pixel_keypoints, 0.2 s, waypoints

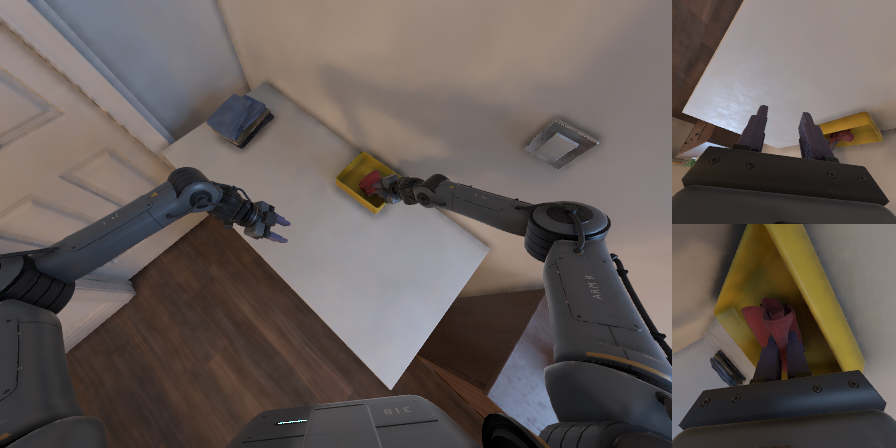R 163 -144 887, -35 -20 91, 30 90 31, 13. L -164 24 700, 50 36 79, 9 -93 36, 45. Base. Head -5 69. Camera 826, 0 -36 -93

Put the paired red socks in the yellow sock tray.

R557447509539443513541451507 L417487500449496500445525499 B500500500
